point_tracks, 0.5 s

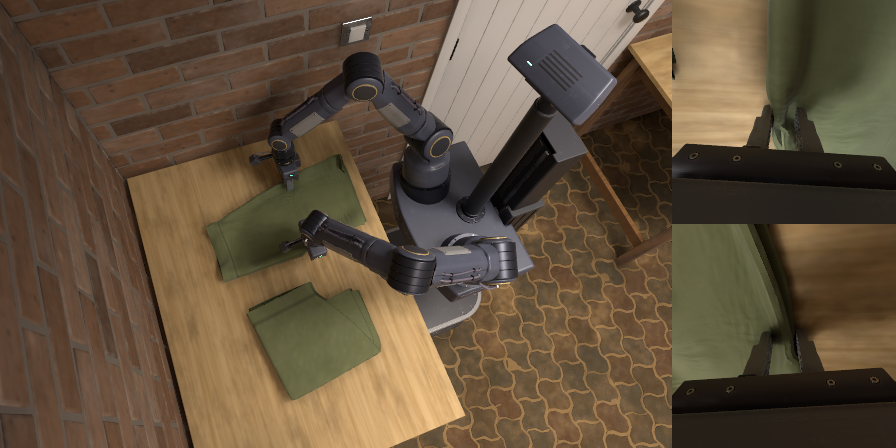R -152 -130 1601, 0 52 85, -37 -79 48, 28. L -77 65 1524, -11 26 96, -35 -91 20, 25. Base. Camera 1448, 6 -39 -92
0: (283.3, 157.3, 1.498)
1: (289.0, 187.3, 1.589)
2: (284.0, 175.8, 1.612)
10: (312.3, 235.4, 1.409)
11: (306.8, 237.8, 1.529)
12: (312.0, 251.8, 1.520)
base: (0.000, 0.000, 0.000)

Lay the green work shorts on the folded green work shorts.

0: (283.6, 158.3, 1.500)
1: (289.5, 188.2, 1.590)
2: (285.4, 179.0, 1.610)
10: (311.8, 235.7, 1.411)
11: (306.7, 238.0, 1.530)
12: (311.0, 250.0, 1.523)
